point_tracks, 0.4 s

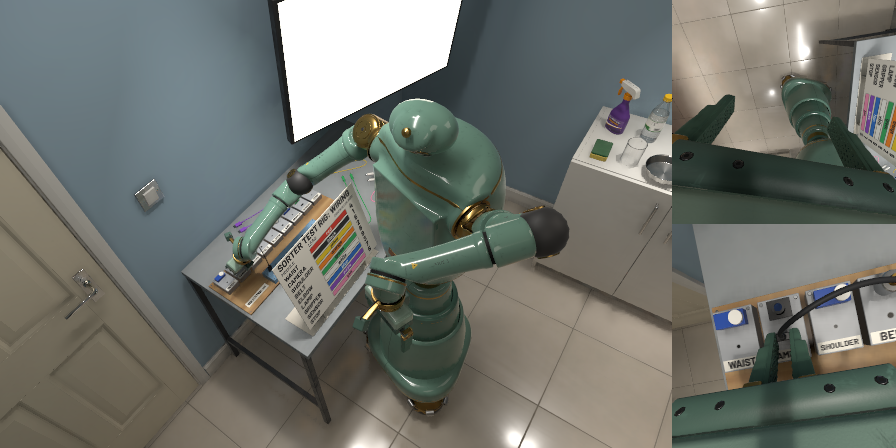R -363 157 1770, -29 37 88, 59 -66 47, 15. L 120 232 1081, 10 63 77, -54 -62 58, 110. Base. Camera 1487, -10 -63 -77
0: (241.1, 255.4, 1.665)
1: (234.1, 268.7, 1.762)
2: (240.5, 262.1, 1.779)
10: (387.4, 298.3, 0.989)
11: (371.4, 304.9, 1.118)
12: (405.9, 347.5, 1.043)
base: (0.000, 0.000, 0.000)

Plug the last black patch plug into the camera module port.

0: (241.6, 256.8, 1.672)
1: (236.0, 268.8, 1.773)
2: (239.7, 265.0, 1.782)
10: (386.6, 298.3, 0.989)
11: (370.8, 305.0, 1.118)
12: (405.2, 347.5, 1.043)
